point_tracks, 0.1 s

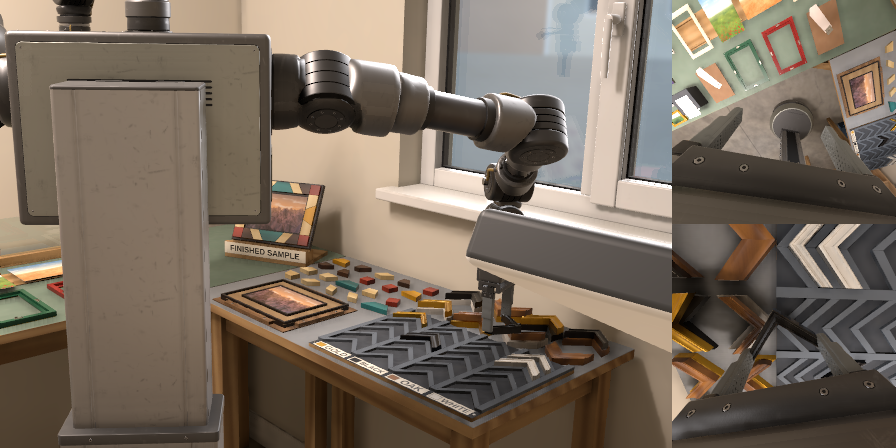R 332 195 1617, -2 97 24, -56 19 -81, 87. L -551 -288 1676, -2 97 23, 100 0 8, 110. Base. Camera 619, 2 -97 -23
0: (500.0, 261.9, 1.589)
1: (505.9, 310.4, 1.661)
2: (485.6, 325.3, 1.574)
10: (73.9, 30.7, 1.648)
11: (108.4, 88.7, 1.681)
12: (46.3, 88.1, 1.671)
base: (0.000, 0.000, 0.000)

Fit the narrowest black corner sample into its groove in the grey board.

0: (482.5, 260.3, 1.600)
1: (477.7, 307.9, 1.675)
2: (479.5, 324.1, 1.581)
10: (73.9, 30.6, 1.648)
11: (108.4, 88.6, 1.681)
12: (46.3, 88.0, 1.671)
